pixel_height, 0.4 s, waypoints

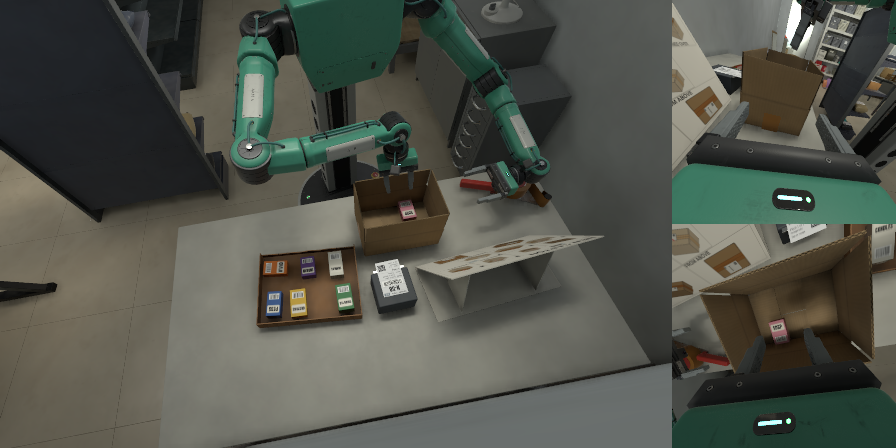R 137 833 624, 14 97 -18, -99 12 -8, 58. L 398 919 674, -97 7 -22, -23 -6 97, 100. Base. Camera 1066, -6 86 51, 100 7 0

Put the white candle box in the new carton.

R374188252479523451507 L473186148500500500500 B500500500
